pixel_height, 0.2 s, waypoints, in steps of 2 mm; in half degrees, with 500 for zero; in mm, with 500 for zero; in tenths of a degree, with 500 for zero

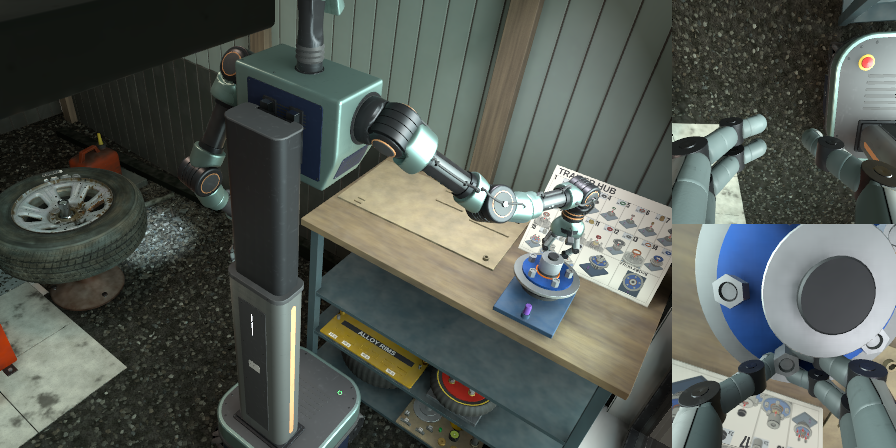R 717 1053 1232, 0 100 0, -98 0 22, 5, tips 0 -11 144, 12 13 146, -12 8 144. L -261 1368 1478, -11 99 6, 73 12 -67, 30, tips 0 24 145, 12 -23 147, -12 -23 147. Base. Camera 2028, 4 62 79, 100 -6 0

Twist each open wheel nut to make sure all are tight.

R555255487500530500495t500528483i500473487m500481491 L241264330500501501501t500500500i500500500m500500500 B500500500
